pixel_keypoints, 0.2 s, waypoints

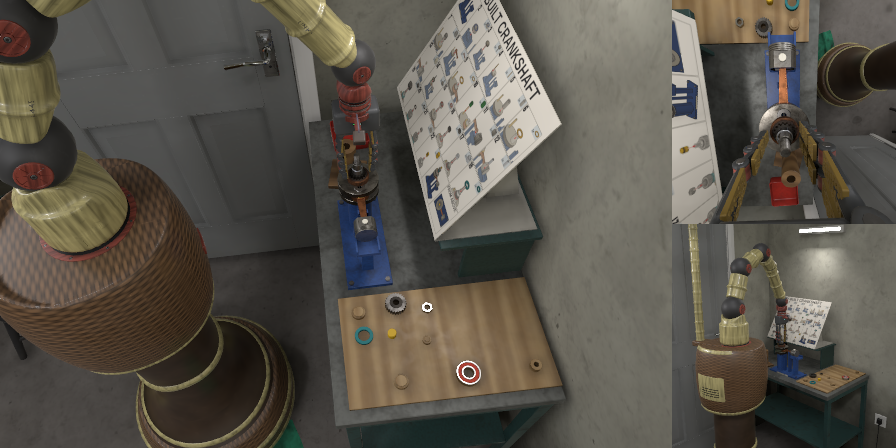R 50 -135 1142, 7 57 82, -99 13 -1, 50. Base. Camera 1096, -7 -57 -82

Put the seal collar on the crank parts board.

R519353500529409500512412500 B500500500
